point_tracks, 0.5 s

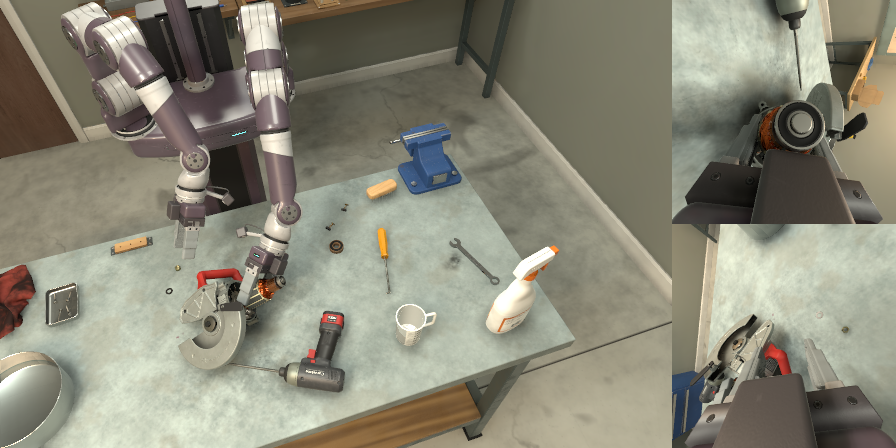R -363 58 1169, -20 93 29, -54 -35 76, 56. L -196 174 1161, -37 92 11, -46 -8 -88, 62. Base. Camera 2007, -3 -62 -78
0: (188.9, 199.7, 1.134)
1: (188.3, 253.8, 1.140)
2: (178.6, 241.2, 1.198)
10: (270.1, 250.0, 1.148)
11: (241.3, 297.4, 1.125)
12: (262.5, 295.5, 1.197)
base: (0.000, 0.000, 0.000)

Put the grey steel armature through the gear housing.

0: (188.7, 199.7, 1.134)
1: (188.1, 253.8, 1.140)
2: (178.4, 241.3, 1.198)
10: (273.7, 255.7, 1.154)
11: (247.1, 302.8, 1.140)
12: (259.5, 296.5, 1.209)
